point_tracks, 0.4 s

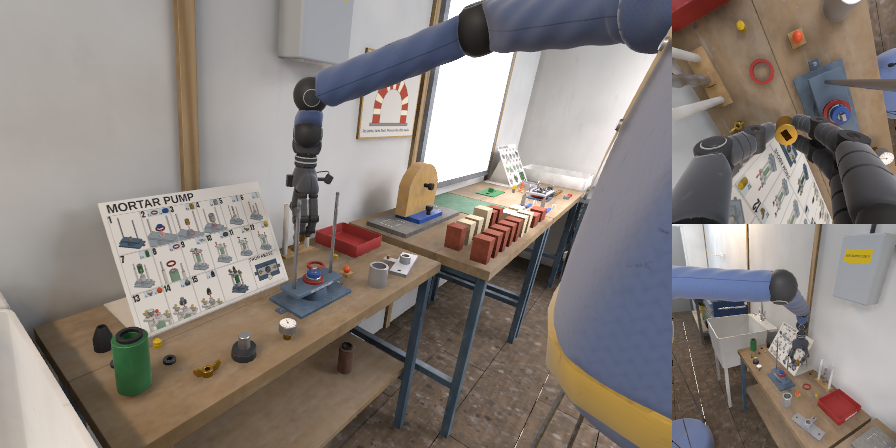R -100 11 1070, -10 94 33, 40 34 -85, 19, tips 0 -21 176, 15 19 178, -15 22 178. Base. Camera 528, 9 -94 -33
0: (302.8, 185.8, 1.031)
1: (297.5, 224.4, 1.087)
2: (301.9, 229.3, 1.053)
3: (0.000, -0.021, 0.176)
4: (0.015, 0.019, 0.178)
5: (-0.015, 0.022, 0.178)
base: (0.000, 0.000, 0.000)

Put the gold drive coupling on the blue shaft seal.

0: (317.0, 190.7, 0.945)
1: (312.7, 233.5, 0.995)
2: (314.2, 236.9, 0.973)
3: (0.000, -0.012, 0.173)
4: (0.015, 0.014, 0.176)
5: (-0.015, 0.014, 0.176)
